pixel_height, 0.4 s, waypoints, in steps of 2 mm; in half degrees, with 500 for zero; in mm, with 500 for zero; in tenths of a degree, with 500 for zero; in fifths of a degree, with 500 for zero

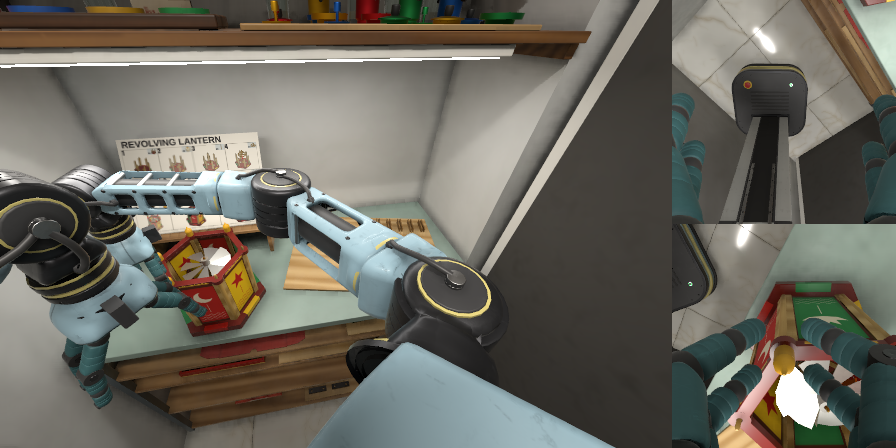R -389 422 325, 0 100 1, -66 0 75, 22, tips 19 -19 131, 19 19 131, -19 22 132, -19 -24 132. L -260 341 158, 0 100 0, 50 0 86, 112, tips 19 66 131, 19 -66 131, -19 -66 131, -19 66 131. Base. Head -60 39. Camera 1456, 0 63 77, 100 0 0

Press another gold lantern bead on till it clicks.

R156283509500500500501t500500500i500500500m500498500r500505499 L148340557500500500500 B500500500 E501500
